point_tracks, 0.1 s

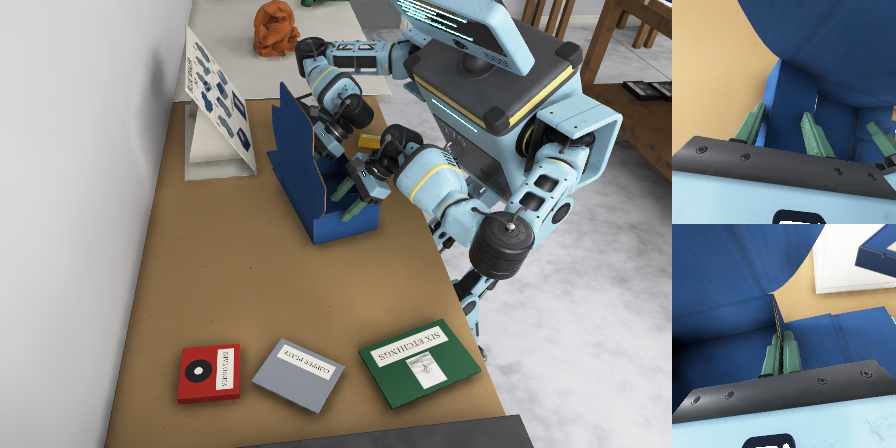R -97 -150 1376, -72 67 18, -39 -61 69, 3. L 13 -41 1202, -61 63 49, -36 -77 53, 51. Base. Camera 841, 3 -75 -66
0: (331.1, 134.4, 1.354)
1: (299.9, 168.4, 1.368)
2: (296.9, 163.9, 1.383)
10: (373.9, 170.4, 1.143)
11: (334.8, 194.1, 1.221)
12: (346.2, 217.2, 1.183)
base: (0.000, 0.000, 0.000)

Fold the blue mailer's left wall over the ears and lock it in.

0: (330.5, 137.0, 1.359)
1: (299.6, 171.0, 1.373)
2: (296.5, 166.1, 1.389)
10: (371.4, 173.1, 1.158)
11: (334.7, 201.0, 1.231)
12: (345.7, 220.8, 1.190)
